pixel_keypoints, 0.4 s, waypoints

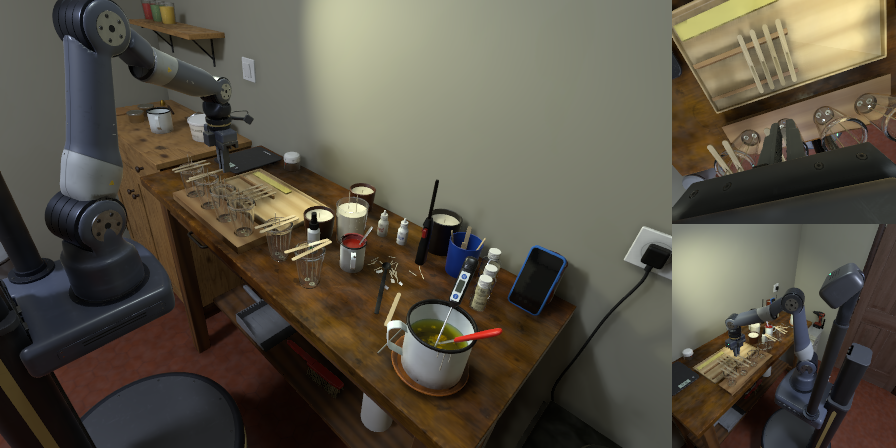R -330 -169 1124, -4 84 54, 67 42 -61, 9. Base. Camera 618, 4 -84 -54

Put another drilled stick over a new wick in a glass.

R385363509385417512393425504 B500500500
